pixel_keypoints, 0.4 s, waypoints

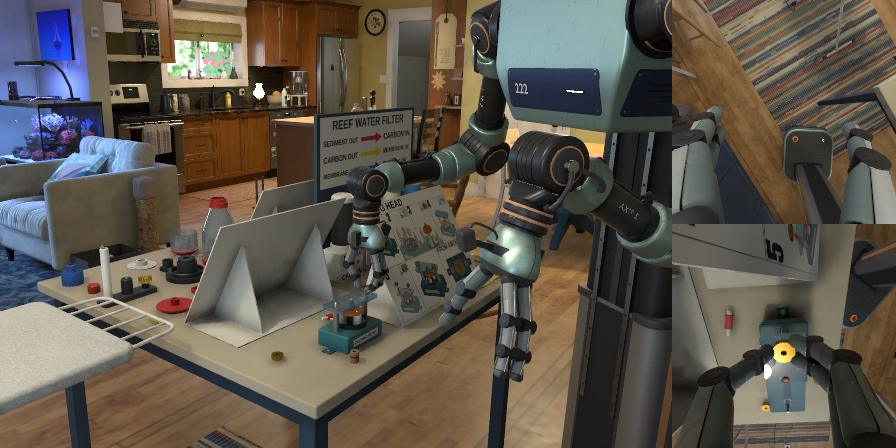R 66 138 1358, -1 97 25, 78 16 -61, 15, tips 0 -19 145, 12 13 146, -12 14 147. L 175 144 748, -33 93 13, -31 -24 92, 126, tips 0 75 145, 12 -74 147, -12 -74 147. Base. Camera 1386, 1 -97 -25

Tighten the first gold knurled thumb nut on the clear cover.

R529513500528587499528592501t500514495i500488496m500488495 L674537500610637500672710500 B500500500
